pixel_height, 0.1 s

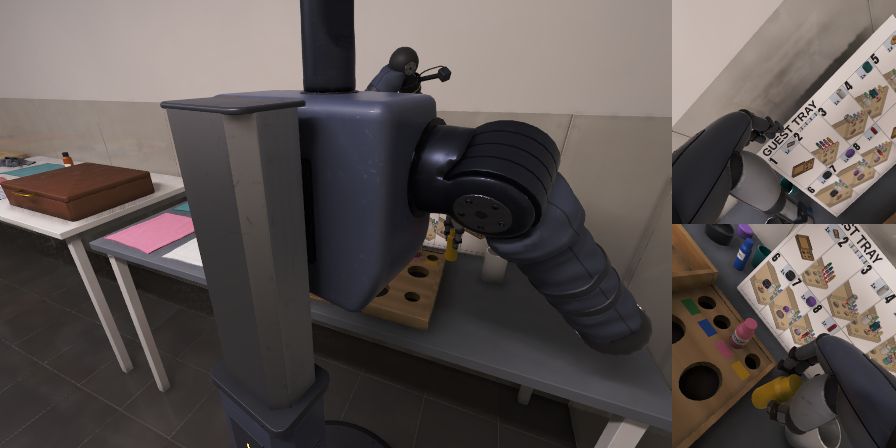R 303 409 742, 0 100 1, 6 -1 100, 22, tips 15 26 124, 24 64 126, 6 63 125, -10 43 56, -22 42 51. L 245 181 972, 0 100 0, -61 0 -80, 96, tips 15 12 123, 21 -106 124, 4 -106 125, -13 -107 122, -28 -104 102. Base. Camera 534, -1 43 90, 100 2 0

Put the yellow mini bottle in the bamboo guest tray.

R443232126500504499485t502518495i499491497m500493497r500500500l500500500 L418135353
